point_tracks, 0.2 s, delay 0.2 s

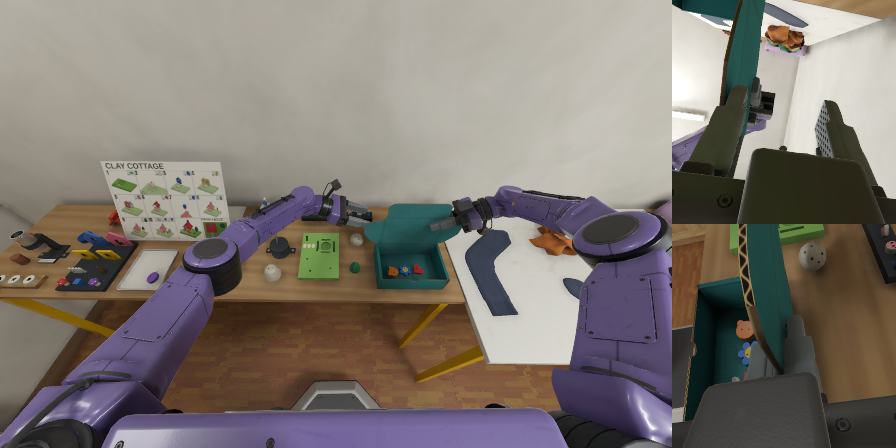R 310 2 713, -87 32 38, 1 -76 65, 7. L 94 -24 753, 94 23 25, 1 -76 65, 54. Base. Head -1 50. Camera 1520, 0 -65 -76
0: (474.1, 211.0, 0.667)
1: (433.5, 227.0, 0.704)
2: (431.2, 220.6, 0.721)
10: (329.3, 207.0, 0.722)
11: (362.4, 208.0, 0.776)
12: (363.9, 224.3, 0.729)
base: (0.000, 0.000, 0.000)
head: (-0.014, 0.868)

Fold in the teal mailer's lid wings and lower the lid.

0: (474.2, 210.9, 0.666)
1: (433.3, 226.1, 0.706)
2: (431.6, 221.3, 0.719)
10: (329.3, 209.9, 0.715)
11: (362.7, 210.7, 0.769)
12: (364.2, 227.3, 0.721)
